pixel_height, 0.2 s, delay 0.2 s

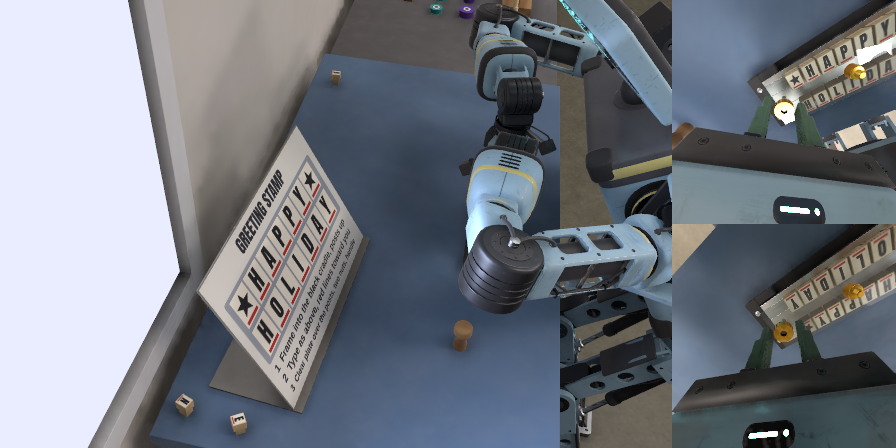R 366 968 1147, 0 100 -1, -54 -1 -84, 32. L 324 969 968, 0 100 0, 83 0 56, 32. Base. Camera 1033, 2 69 72, 100 -2 0

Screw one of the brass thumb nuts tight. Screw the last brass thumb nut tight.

R498179065501393501500 L492239065500392499500 B500500500
